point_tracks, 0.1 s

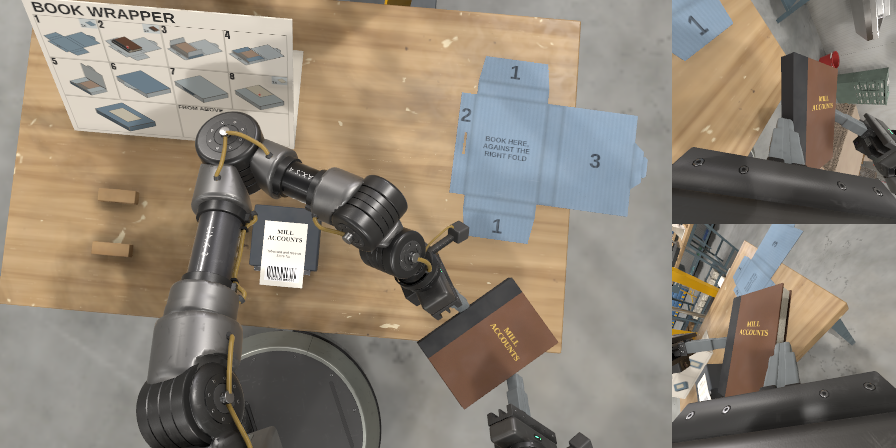R 293 261 1102, 7 -67 73, 74 53 42, 0. L 204 130 1113, 59 45 67, 24 69 -68, 0. Base. Camera 1270, 0 -8 -100
0: (524.6, 450.4, 1.014)
1: (510.5, 379.9, 1.098)
2: (518.2, 385.2, 1.106)
10: (422.0, 272.7, 1.033)
11: (461.0, 306.7, 1.106)
12: (456.6, 297.4, 1.120)
base: (0.000, 0.000, 0.000)

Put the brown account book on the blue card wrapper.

0: (524.1, 449.3, 1.013)
1: (509.7, 378.6, 1.096)
2: (517.4, 383.8, 1.105)
10: (422.9, 273.3, 1.033)
11: (462.2, 307.8, 1.105)
12: (457.8, 298.5, 1.119)
base: (0.005, 0.000, 0.009)
